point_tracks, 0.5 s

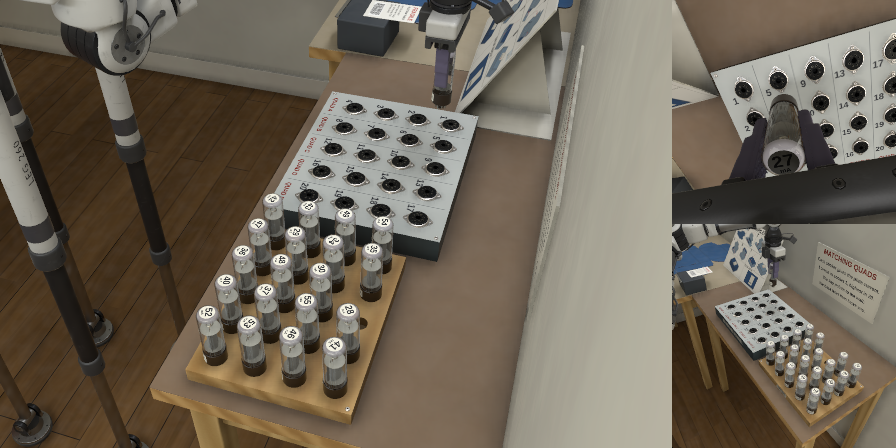R 178 -248 1215, 2 72 69, -34 66 -67, 29. Base. Camera 861, -1 -72 -69
0: (449.3, 4.8, 1.133)
1: (446.8, 64.7, 1.232)
2: (439.6, 80.3, 1.199)
base: (0.000, 0.000, 0.000)

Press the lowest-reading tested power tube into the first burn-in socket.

0: (458.8, 5.4, 1.210)
1: (455.0, 62.4, 1.308)
2: (450.6, 74.7, 1.280)
